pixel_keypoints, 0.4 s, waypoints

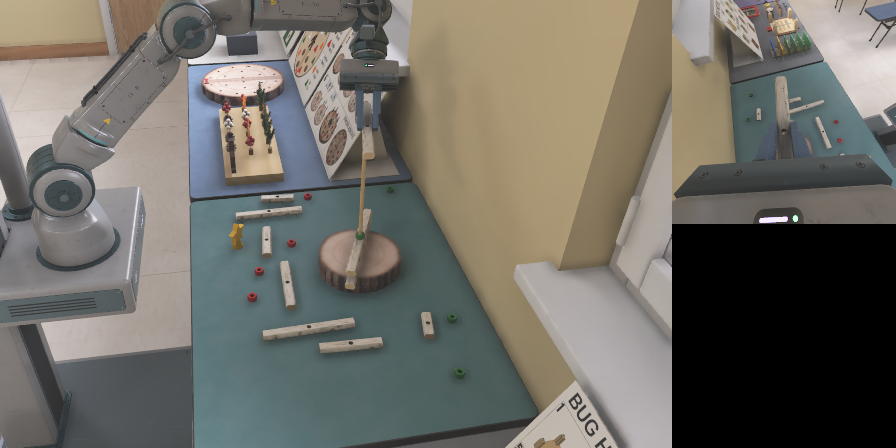R 60 -190 1209, -3 99 -16, -100 -3 0, 18. Camera 910, 2 -81 -59

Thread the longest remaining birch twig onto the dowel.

R527363564533449565518448565
